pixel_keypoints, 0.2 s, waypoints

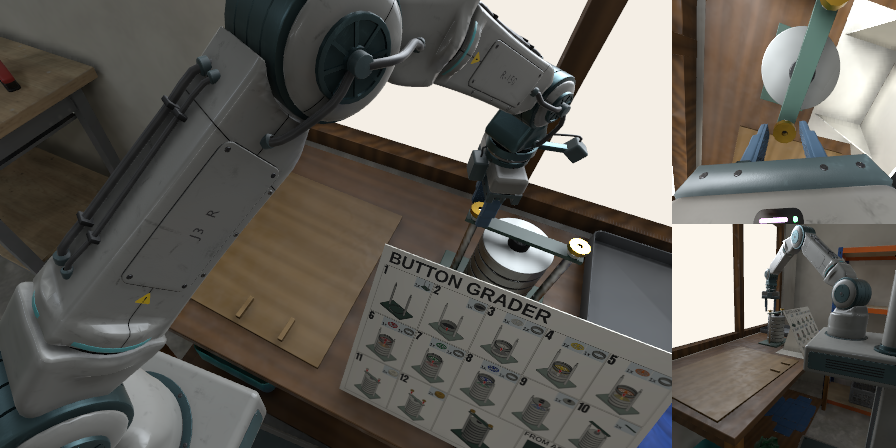R 247 -26 675, -2 63 78, -9 78 -62, 43. Base. Camera 753, 2 -62 -78

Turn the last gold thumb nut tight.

R668395500633456498654496502 B500500500
